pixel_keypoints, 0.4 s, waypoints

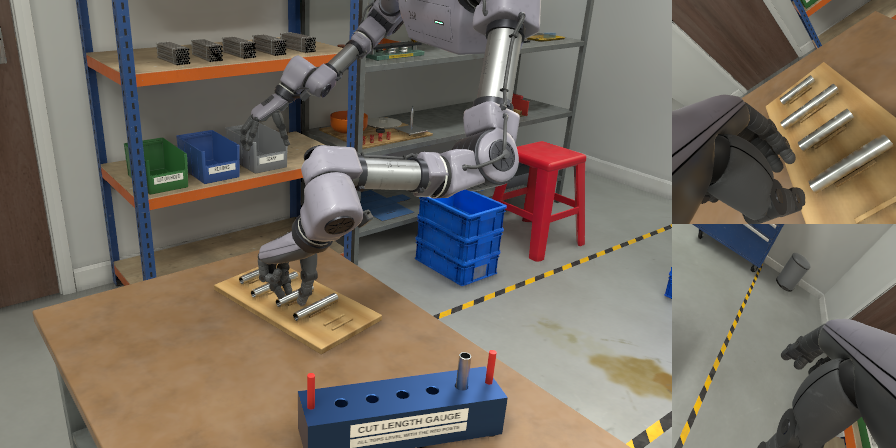R -197 -228 1893, -2 91 41, -94 13 -33, 96, tips 15 -12 123, 26 105 124, 5 106 125, -16 106 122, -40 102 103. L -72 116 1117, -2 91 41, 72 30 -63, 25, tips 15 -27 125, 22 -67 126, 5 -67 126, -11 -40 66, -27 -38 59. Base. Camera 631, 2 -91 -41

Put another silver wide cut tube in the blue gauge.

R429317500450377500411382500 L467533533476633531459619530t500500500i500500500m500499500r500500500l500500499 B500500500
